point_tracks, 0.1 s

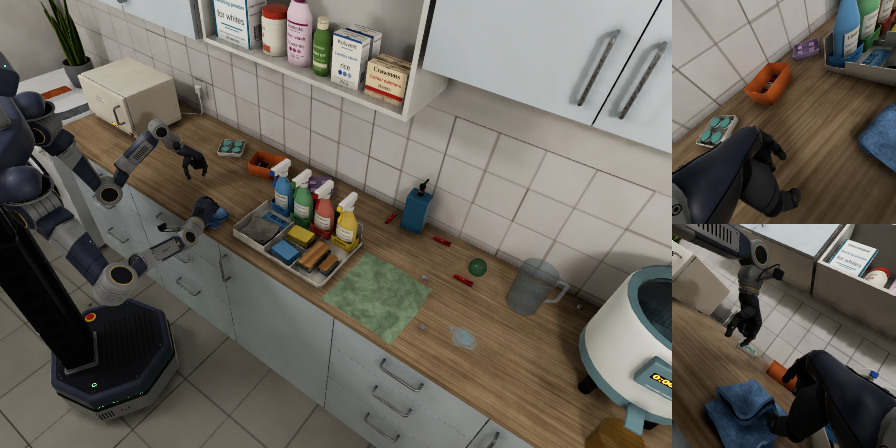R -485 -55 1623, 8 2 100, 18 -98 0, 31, tips 15 15 124, 15 79 126, 7 44 74, -10 40 66, -22 39 59. L -580 -204 1762, -5 86 50, -80 27 -53, 28, tips 15 -17 124, 15 -76 125, 7 -43 74, -10 -40 66, -21 -39 60. Base. Camera 1197, 7 -71 -70
0: (195.2, 206.9, 1.504)
1: (207.0, 215.1, 1.623)
2: (209.3, 202.0, 1.623)
3: (0.015, 0.015, 0.124)
4: (0.015, 0.079, 0.126)
5: (0.007, 0.044, 0.074)
6: (-0.010, 0.040, 0.066)
7: (-0.022, 0.039, 0.059)
10: (191.8, 146.4, 1.702)
11: (189.7, 175.1, 1.750)
12: (201.0, 172.8, 1.775)
13: (0.015, -0.017, 0.124)
14: (0.015, -0.076, 0.125)
15: (0.007, -0.043, 0.074)
16: (-0.010, -0.040, 0.066)
17: (-0.021, -0.039, 0.060)
base: (0.000, 0.000, 0.000)

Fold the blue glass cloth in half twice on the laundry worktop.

0: (194.9, 205.4, 1.509)
1: (206.7, 213.7, 1.628)
2: (209.0, 200.7, 1.628)
3: (0.015, 0.016, 0.125)
5: (0.006, 0.044, 0.073)
7: (-0.021, 0.039, 0.059)
14: (0.015, -0.077, 0.125)
17: (-0.021, -0.040, 0.059)
